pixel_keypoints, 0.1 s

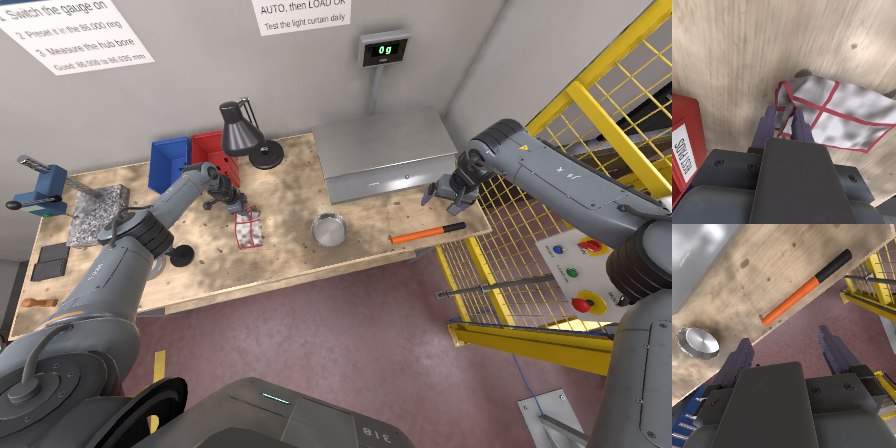R 329 -60 704, 0 36 93, 96 26 -10, 94. L -398 -61 961, -1 32 95, 27 91 -30, 26. Base. Camera 902, 0 -36 -93

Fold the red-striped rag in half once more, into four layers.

R623440500 L394458487 B500500500
